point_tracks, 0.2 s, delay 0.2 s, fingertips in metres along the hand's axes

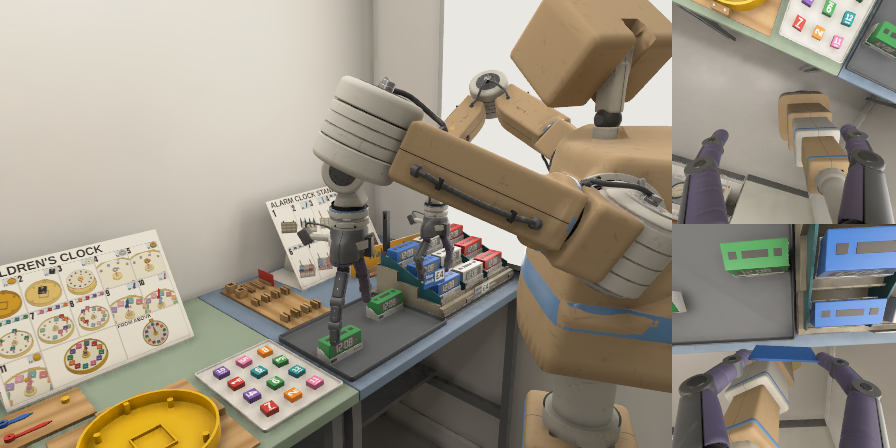R 252 120 1262, 3 96 28, 78 -20 59, 75, tips 0 -47 146, 0 45 147. L 25 143 788, 4 96 28, 37 -28 89, 126, tips 0 75 146, 0 -74 147. Base. Camera 636, -3 -96 -29
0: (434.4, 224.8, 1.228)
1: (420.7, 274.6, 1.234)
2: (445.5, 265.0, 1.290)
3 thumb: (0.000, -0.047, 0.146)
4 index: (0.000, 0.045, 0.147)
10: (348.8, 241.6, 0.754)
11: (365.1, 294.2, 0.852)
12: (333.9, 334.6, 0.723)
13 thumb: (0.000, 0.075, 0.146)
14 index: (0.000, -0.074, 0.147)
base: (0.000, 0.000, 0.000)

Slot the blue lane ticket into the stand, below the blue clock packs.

0: (440.8, 225.7, 1.236)
1: (429.2, 274.1, 1.250)
2: (449.3, 265.1, 1.298)
3 thumb: (0.000, -0.038, 0.145)
4 index: (0.000, 0.033, 0.146)
10: (348.4, 241.9, 0.753)
11: (364.8, 294.5, 0.852)
12: (333.6, 334.9, 0.722)
